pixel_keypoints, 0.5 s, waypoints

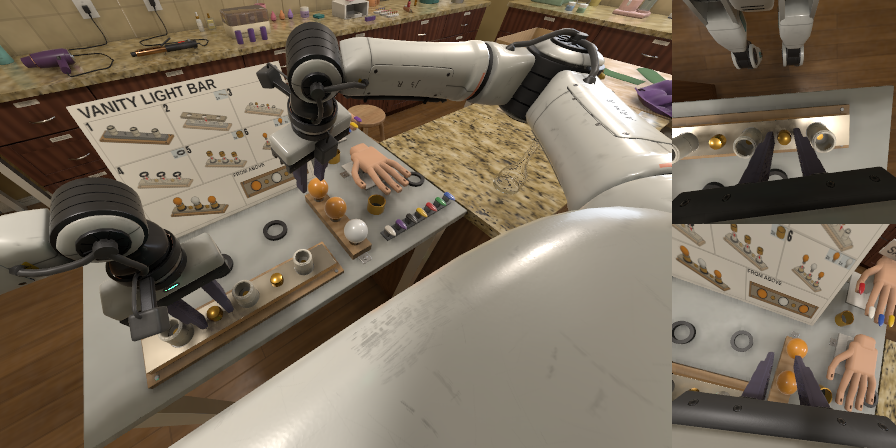R -55 -95 517, -11 34 94, 74 -60 31, 37. L -215 156 425, 0 62 79, -80 48 -37, 36. Base. Head -32 52. Camera 1335, 0 -62 -78

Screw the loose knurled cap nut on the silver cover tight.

R475379500464444500484422500 L343588500375655485380608515 B500500500
